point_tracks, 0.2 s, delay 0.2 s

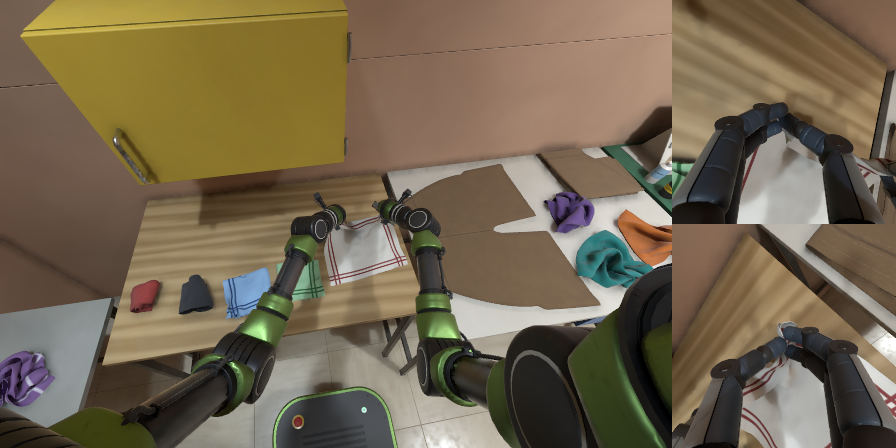R 162 -38 987, -6 0 100, 81 58 5, 0, tips 0 -6 142, 12 8 145, -12 7 144. L -20 -21 976, -6 -1 100, 88 -48 5, 0, tips 0 3 143, 12 -4 144, -12 -7 146. Base. Head -9 54. Camera 1654, 0 -58 -82
0: (391.1, 210.5, 0.868)
1: (379.9, 210.2, 0.987)
2: (384.6, 213.6, 0.988)
3: (0.000, -0.006, 0.142)
4: (0.012, 0.008, 0.145)
5: (-0.012, 0.007, 0.144)
10: (330.7, 216.3, 0.856)
11: (331.7, 215.4, 0.977)
12: (326.5, 218.2, 0.976)
13: (0.000, 0.003, 0.143)
14: (0.012, -0.004, 0.144)
15: (-0.012, -0.007, 0.146)
base: (0.000, 0.000, 0.000)
head: (-0.152, 0.951)

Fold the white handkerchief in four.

0: (394.3, 210.5, 0.855)
1: (381.7, 212.1, 0.974)
2: (386.4, 215.7, 0.975)
3: (0.000, 0.000, 0.140)
4: (0.012, 0.003, 0.142)
5: (-0.012, 0.002, 0.142)
10: (333.0, 218.7, 0.839)
11: (332.7, 219.6, 0.960)
12: (327.4, 222.5, 0.958)
13: (0.000, -0.003, 0.140)
14: (0.012, 0.000, 0.142)
15: (-0.012, 0.000, 0.143)
head: (-0.152, 0.949)
